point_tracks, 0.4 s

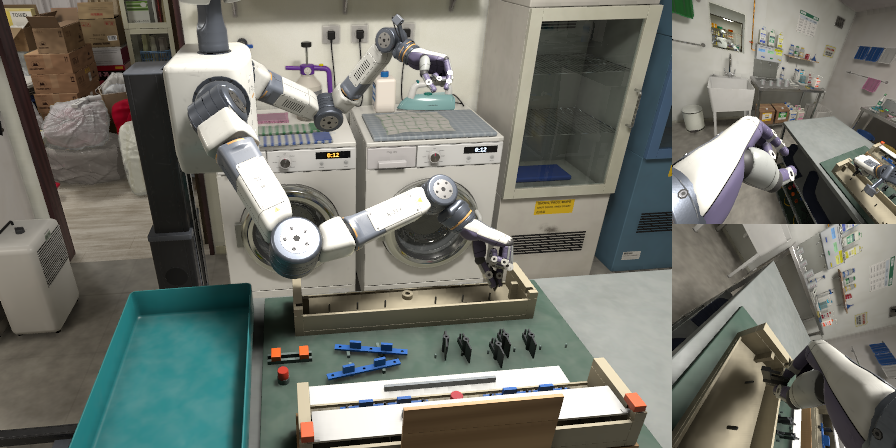R 337 119 1100, 13 99 1, 99 -12 -7, 0, tips 15 38 125, 17 52 126, 6 45 65, -10 42 57, -22 41 52. L 276 -365 1393, 9 92 -39, -99 14 10, 8, tips 15 -30 125, 15 -63 126, 6 -43 74, -10 -41 66, -21 -39 60. Camera 717, -1 -88 -47
0: (488.6, 223.1, 1.099)
1: (490.8, 280.4, 1.101)
2: (500.5, 279.2, 1.100)
3: (0.015, 0.038, 0.125)
4: (0.017, 0.052, 0.126)
5: (0.006, 0.045, 0.065)
6: (-0.010, 0.042, 0.057)
7: (-0.022, 0.041, 0.052)
10: (431.5, 50.1, 1.440)
11: (433.4, 86.4, 1.395)
12: (444.0, 84.7, 1.392)
13: (0.015, -0.030, 0.125)
14: (0.015, -0.063, 0.126)
15: (0.006, -0.043, 0.074)
16: (-0.010, -0.041, 0.066)
17: (-0.021, -0.039, 0.060)

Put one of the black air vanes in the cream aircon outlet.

0: (487.0, 225.1, 1.121)
1: (490.5, 281.7, 1.104)
2: (500.2, 280.7, 1.102)
3: (0.018, 0.048, 0.122)
4: (0.017, 0.048, 0.124)
6: (-0.011, 0.042, 0.058)
7: (-0.021, 0.041, 0.053)
10: (431.5, 50.0, 1.440)
11: (433.4, 86.4, 1.394)
12: (444.0, 84.6, 1.392)
15: (0.006, -0.044, 0.074)
